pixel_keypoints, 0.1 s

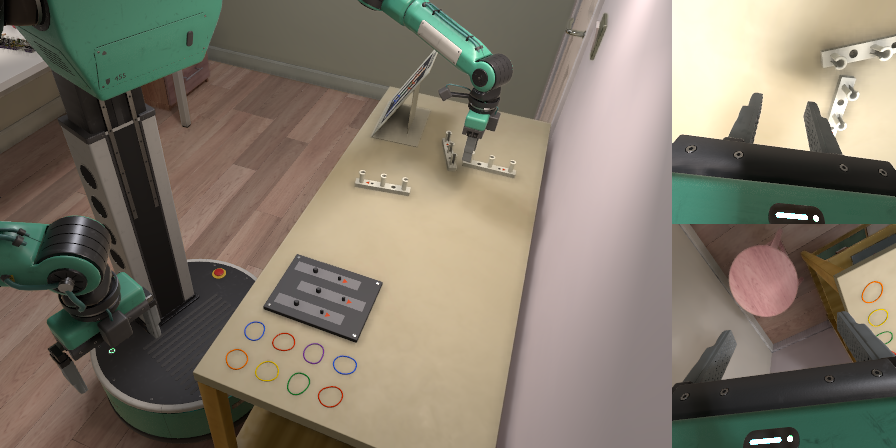R -314 188 740, -5 73 68, 64 -50 58, 110. L 333 -182 1280, -5 73 68, 41 -61 68, 46. Base. Camera 1632, 5 -73 -68

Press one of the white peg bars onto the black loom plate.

R260616500 L654316524645370522641389523 B500500500
